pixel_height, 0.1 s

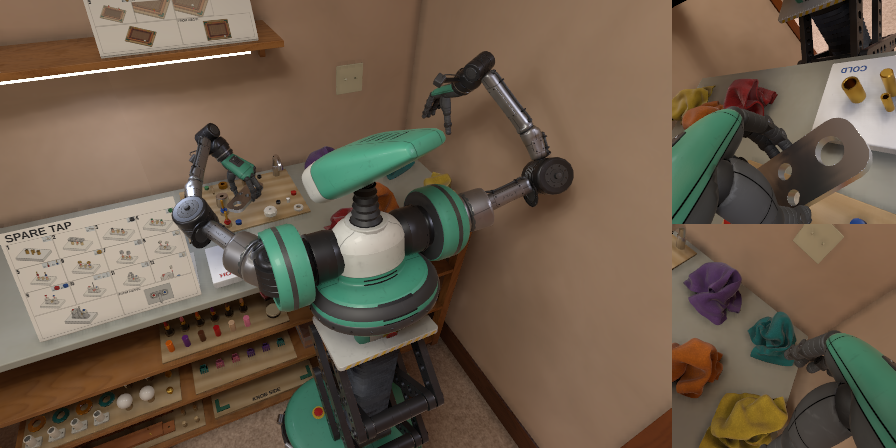R 304 533 1080, 0 100 0, -40 0 92, 96, tips 15 -12 123, 21 106 124, 4 106 125, -13 107 122, -28 104 102. L -301 775 1041, 4 100 0, -93 3 37, 54, tips 15 -11 124, 24 -81 126, 6 -81 125, -10 -43 56, -22 -42 51. Base. Camera 920, 0 66 75, 100 0 0

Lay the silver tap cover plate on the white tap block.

R436121388 L239201141499532500485t501478496i499511498m500511498r500500500l500500500 B500500500
